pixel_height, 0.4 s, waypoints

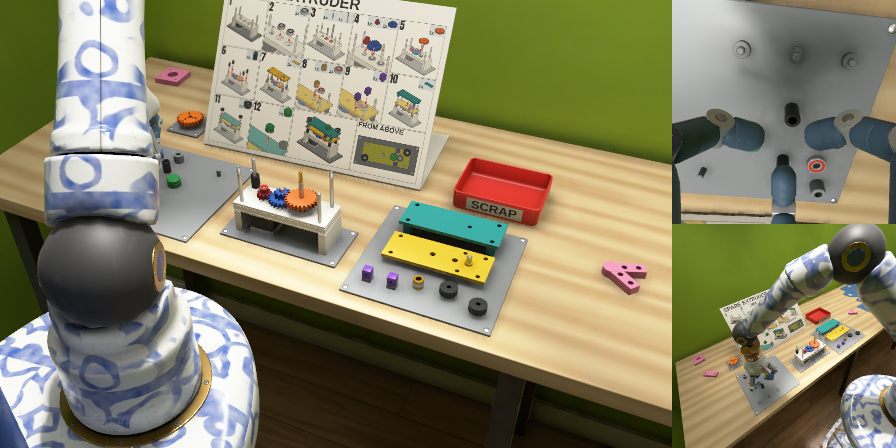R -328 637 981, 0 100 0, -66 0 75, 31, tips 0 -23 132, 21 12 133, -21 12 133. Base. Camera 694, -1 62 79, 100 1 0

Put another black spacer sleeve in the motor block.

R138170040501500500500t500500500i500500500m500500500 B500500500
